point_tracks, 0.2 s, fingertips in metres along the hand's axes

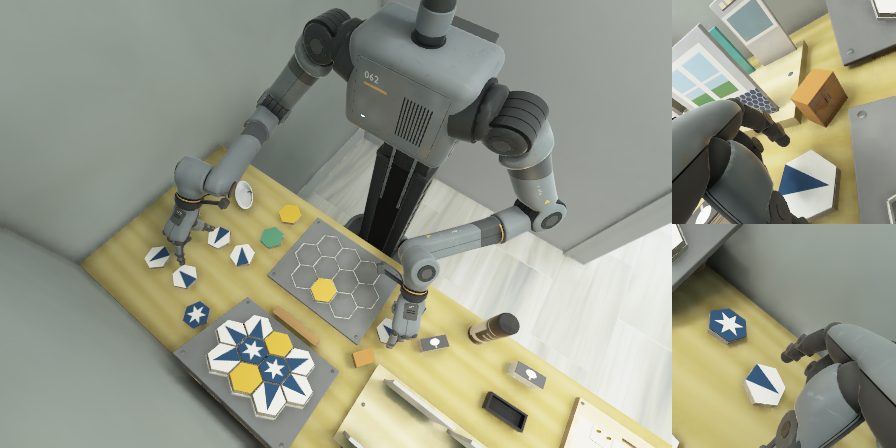R -391 54 880, -3 46 89, -59 71 -39, 71, tips 17 -13 122, 29 105 123, 6 44 75, -13 40 67. L 158 281 862, -5 50 87, 14 -86 50, 53, tips 17 1 123, 28 -94 125, 6 -43 74, -13 -41 66. Base. Camera 1845, 3 -46 -89
0: (176.0, 222.5, 0.773)
1: (206.0, 230.8, 0.897)
2: (181.0, 254.9, 0.862)
3 thumb: (0.017, -0.013, 0.122)
4 index: (0.029, 0.105, 0.123)
5 middle: (0.006, 0.044, 0.075)
6 ring: (-0.013, 0.040, 0.067)
10: (403.7, 315.7, 0.758)
11: (394.0, 313.1, 0.881)
12: (392.7, 340.4, 0.844)
13 thumb: (0.017, 0.001, 0.123)
14 index: (0.028, -0.094, 0.125)
15 middle: (0.006, -0.043, 0.074)
16 ring: (-0.013, -0.041, 0.066)
base: (0.000, 0.000, 0.000)

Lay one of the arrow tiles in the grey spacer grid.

0: (175.9, 222.4, 0.773)
1: (205.9, 230.8, 0.897)
2: (181.0, 254.8, 0.862)
10: (402.0, 318.6, 0.770)
11: (392.6, 315.7, 0.892)
12: (391.3, 342.6, 0.856)
13 thumb: (0.017, 0.000, 0.123)
14 index: (0.028, -0.093, 0.125)
15 middle: (0.006, -0.044, 0.075)
16 ring: (-0.013, -0.040, 0.066)
